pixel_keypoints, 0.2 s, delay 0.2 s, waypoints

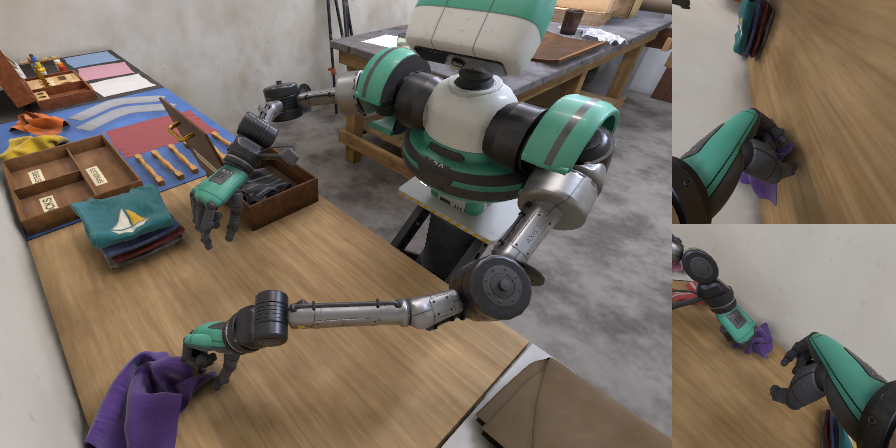R -223 28 718, -14 92 38, -53 25 -81, 21, tips 15 22 124, 15 72 126, 7 43 75, -10 40 66, -21 39 59. L -223 266 666, -31 90 30, 74 43 -52, 18, tips 15 -24 125, 15 -70 126, 6 -44 74, -10 -40 66, -21 -39 59. Base. Camera 641, 0 -78 -63

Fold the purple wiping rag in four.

R385431499392516502374526496t500501500i500499500m500501499r500500500l500500500 L389639501377728508371718494t501486496i502515496m500500498r500500498l501500499 B499499500
